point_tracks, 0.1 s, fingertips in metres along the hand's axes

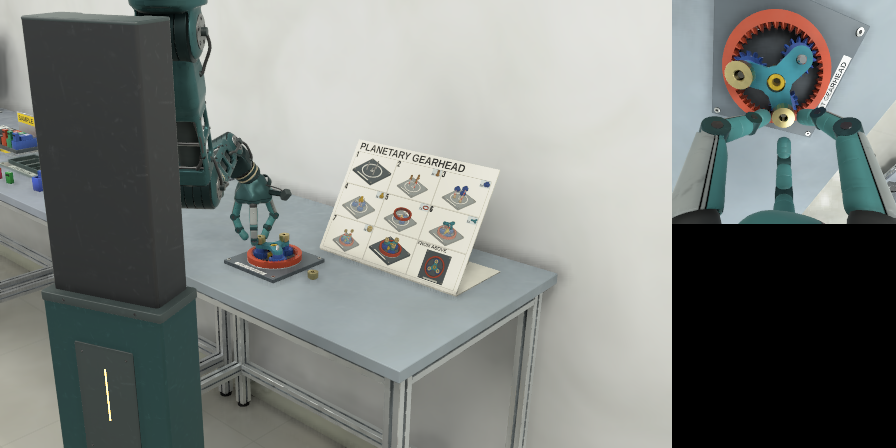R -203 29 1910, -1 94 34, -82 19 -55, 36, tips 0 -27 152, 23 13 153, -23 13 153. Base. Camera 745, 1 -94 -34
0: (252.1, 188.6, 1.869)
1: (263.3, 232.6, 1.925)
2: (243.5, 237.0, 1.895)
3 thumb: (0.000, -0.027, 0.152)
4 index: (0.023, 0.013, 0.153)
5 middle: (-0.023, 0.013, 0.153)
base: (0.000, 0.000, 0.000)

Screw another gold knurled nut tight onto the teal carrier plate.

0: (257.7, 189.7, 1.865)
1: (265.8, 233.6, 1.921)
2: (251.9, 238.3, 1.890)
3 thumb: (0.000, -0.021, 0.152)
4 index: (0.021, 0.012, 0.152)
5 middle: (-0.021, 0.012, 0.152)
